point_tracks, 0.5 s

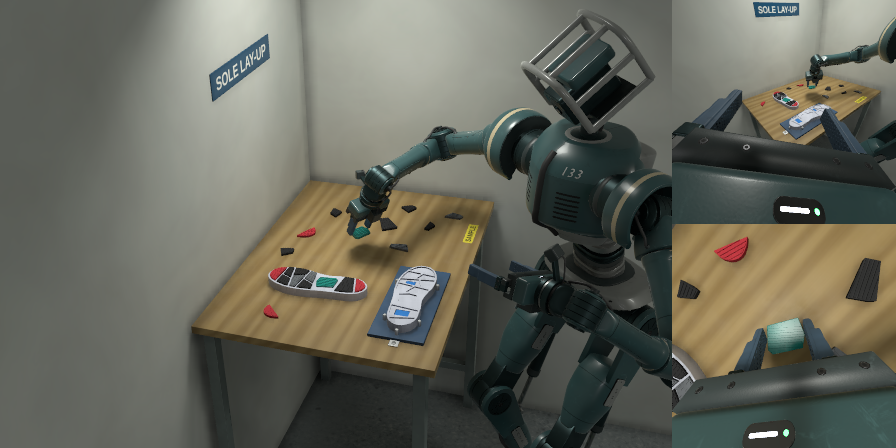R 66 9 2263, -23 60 77, 81 -32 49, 52. L 310 87 1549, -59 -31 74, 79 -2 62, 110. Base. Camera 1179, -4 -87 -49
0: (369.4, 199.6, 2.171)
1: (348.2, 230.2, 2.246)
2: (368.3, 221.9, 2.281)
10: (543.6, 291.1, 1.460)
11: (516.5, 266.2, 1.590)
12: (472.0, 269.9, 1.509)
base: (0.000, 0.000, 0.000)

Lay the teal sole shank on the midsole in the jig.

0: (387.1, 217.8, 2.072)
1: (363.6, 252.0, 2.133)
2: (378.4, 241.4, 2.177)
